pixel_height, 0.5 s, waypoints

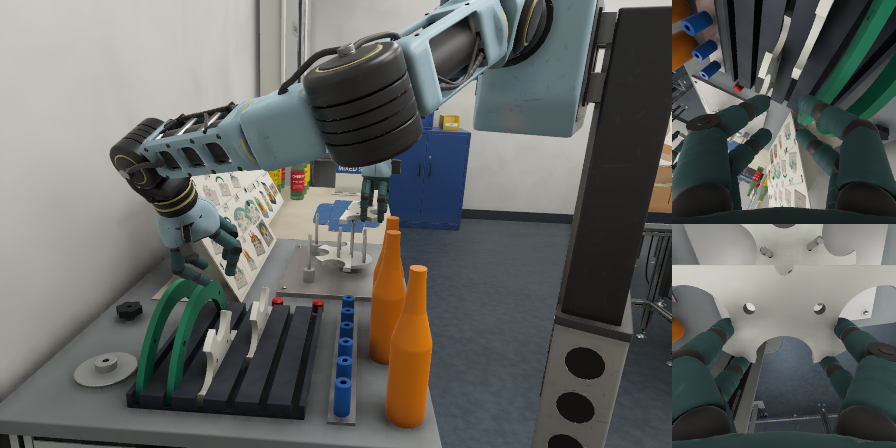R 102 280 1059, 1 100 -1, 19 1 98, 84, tips 19 -50 132, 19 50 132, -19 42 133, -19 -41 133. L -180 280 685, 23 86 45, -92 35 -19, 24, tips 19 20 131, 19 -20 131, -19 -20 131, -19 20 131. Base. Camera 426, 1 29 96, 100 -4 0

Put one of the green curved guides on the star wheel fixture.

R380210142500483500485t498517500i503474500m503488500r503512500 L185280136495527538501t500500500i500500500m500499500r500500500 B500500500
